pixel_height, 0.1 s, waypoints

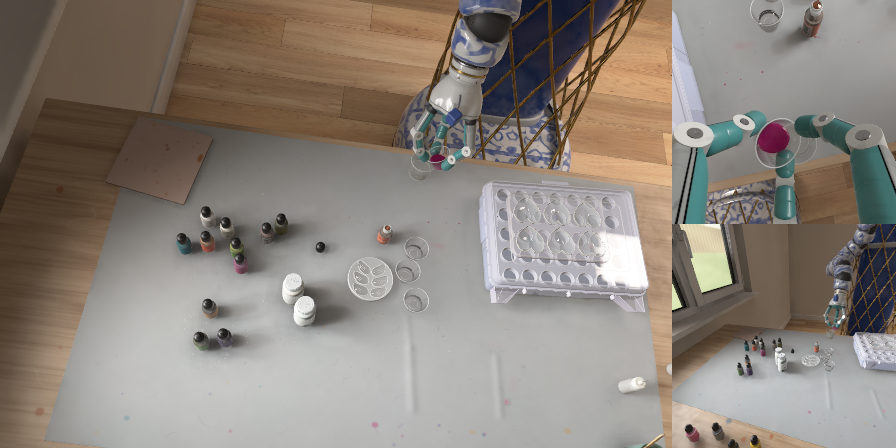R 251 857 526, -15 87 -47, -68 26 69, 32, tips 0 -26 147, 16 10 144, -23 14 147. Camera 944, 8 91 41, 100 -9 0

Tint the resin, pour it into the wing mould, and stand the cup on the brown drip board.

R435156079490500488485t500505498i500500500m505493497
